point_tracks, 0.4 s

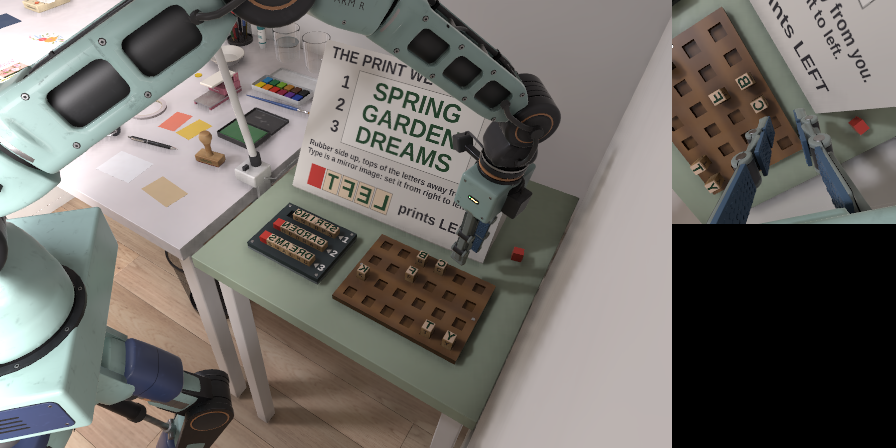R 221 38 802, -3 63 78, 74 -51 44, 28. Base. Camera 673, -1 -70 -71
0: (487.1, 197.5, 0.708)
1: (458.3, 253.2, 0.791)
2: (476.2, 237.9, 0.812)
base: (0.000, 0.000, 0.000)

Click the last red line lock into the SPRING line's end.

0: (526.1, 195.8, 0.713)
1: (493.3, 239.8, 0.813)
2: (521.9, 237.5, 0.812)
